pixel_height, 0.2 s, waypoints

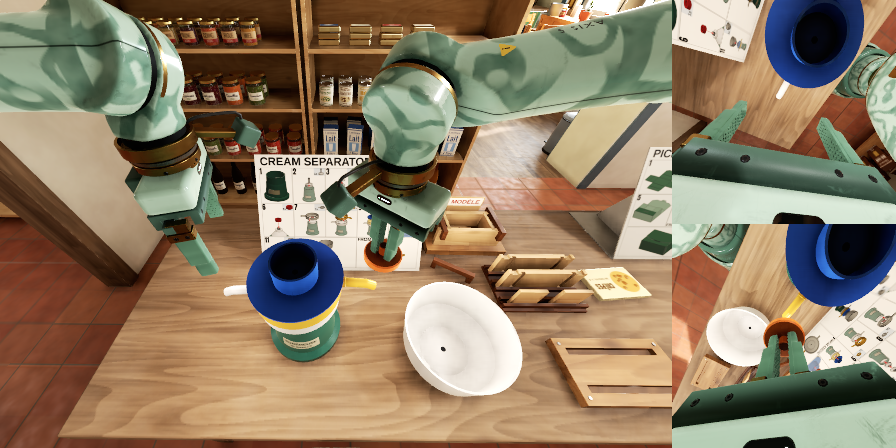R 71 289 232, 1 100 -1, -75 1 66, 13. L -176 265 235, 1 100 0, 24 0 -97, 99. Base. Head 0 46. Camera 579, 0 72 70, 100 0 0

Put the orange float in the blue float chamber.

R348239305500492500487 L174234314499500501500 B500500500
